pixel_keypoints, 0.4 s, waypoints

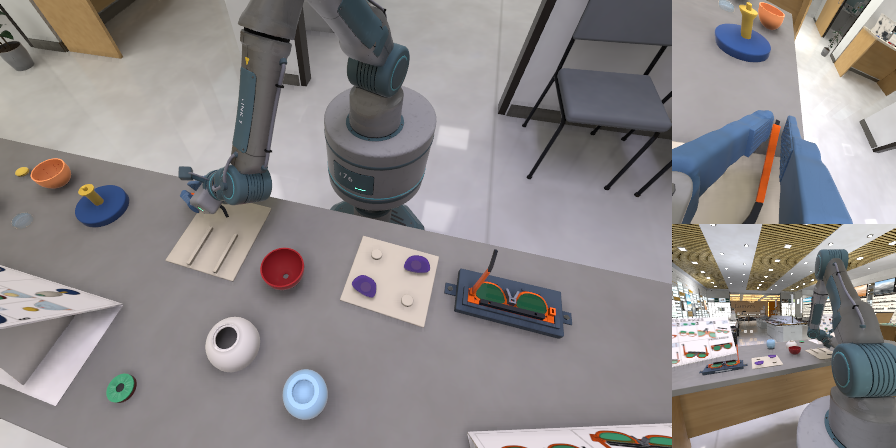R -344 -86 806, -70 -4 71, 42 -83 37, 15. Base. Camera 644, -5 -55 -83

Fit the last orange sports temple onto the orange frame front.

R383451521357460520365444519 B500500500
